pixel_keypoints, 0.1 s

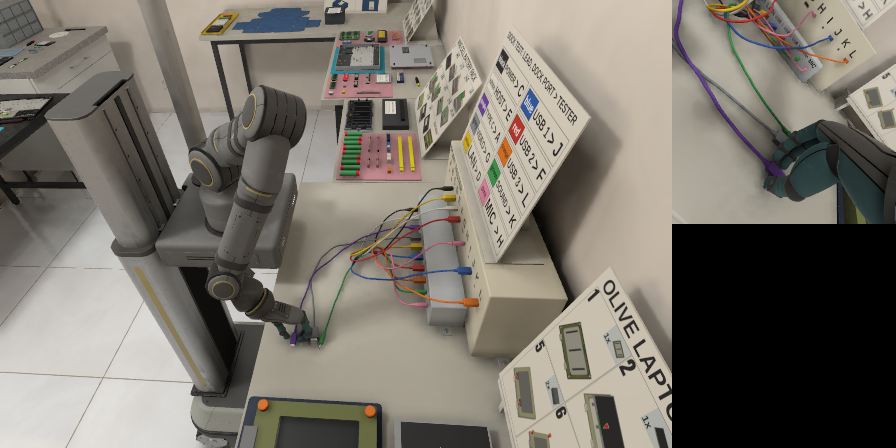R -92 241 879, 5 77 64, 100 2 -10, 18, tips 12 24 105, 20 55 105, 5 54 106. Base. Camera 776, -5 -74 -67

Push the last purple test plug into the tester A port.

R450611502453664501462665503t500507500i500495500m500494500
